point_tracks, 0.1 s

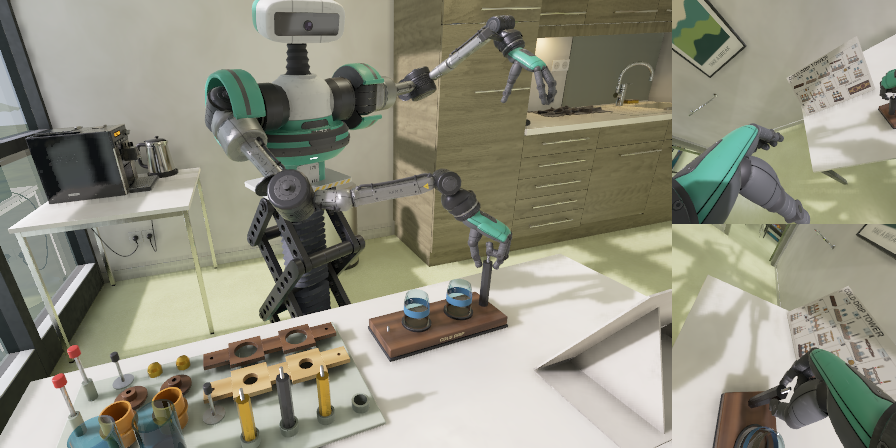R 346 89 851, 5 93 37, 98 3 -21, 11, tips 18 29 125, 15 65 126, 6 45 69, -10 42 62, -22 40 56. L 525 -348 1043, 5 92 38, -61 -28 74, 96, tips 15 12 123, 21 -106 124, 4 -106 125, -13 -107 122, -28 -104 102. Base. Camera 1309, -5 -92 -38
0: (492.4, 212.5, 0.807)
1: (479.7, 261.7, 0.854)
2: (494.2, 262.4, 0.848)
3: (0.018, 0.029, 0.125)
4: (0.015, 0.065, 0.126)
5: (0.006, 0.045, 0.069)
6: (-0.010, 0.042, 0.062)
7: (-0.022, 0.040, 0.056)
10: (529.8, 51.1, 0.997)
11: (503.7, 97.8, 1.086)
12: (544.7, 98.9, 1.000)
13: (0.015, 0.012, 0.123)
14: (0.021, -0.106, 0.124)
15: (0.004, -0.106, 0.125)
16: (-0.013, -0.107, 0.122)
17: (-0.028, -0.104, 0.102)
base: (0.000, 0.000, 0.000)

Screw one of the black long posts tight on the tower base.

0: (492.4, 212.5, 0.807)
1: (479.2, 261.7, 0.854)
2: (494.8, 262.5, 0.847)
3: (0.010, 0.028, 0.125)
4: (0.022, 0.066, 0.126)
5: (0.006, 0.045, 0.068)
7: (-0.021, 0.040, 0.056)
10: (529.8, 51.1, 0.996)
11: (503.7, 97.8, 1.086)
12: (544.7, 98.9, 0.999)
